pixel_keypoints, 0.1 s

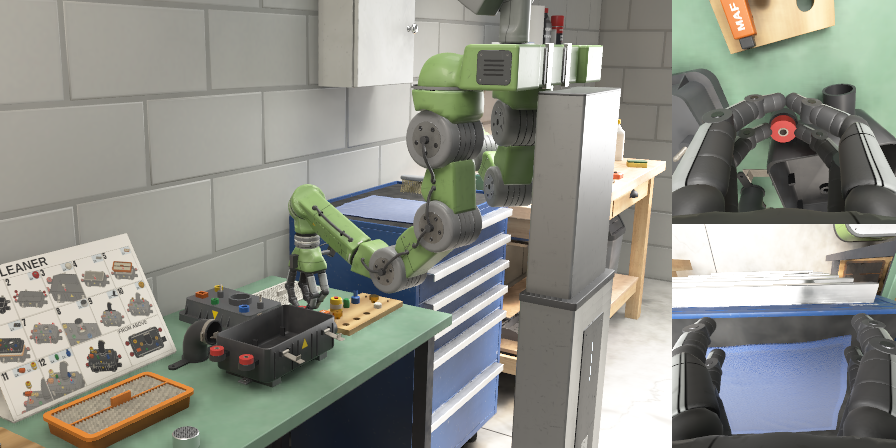R 352 -110 2328, 0 97 22, -56 18 -81, 126, tips 18 -74 147, 18 74 147, -18 74 147, -18 -74 147. L -68 197 1864, 0 97 23, 66 17 -73, 0, tips 18 8 143, 18 -6 142, -18 -19 146, -18 18 146. Base. Camera 1480, 1 -97 -23

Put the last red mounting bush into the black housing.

R616386500 L471548500476623497467617503t500508502i500489503m500503499r500496499 B500500500
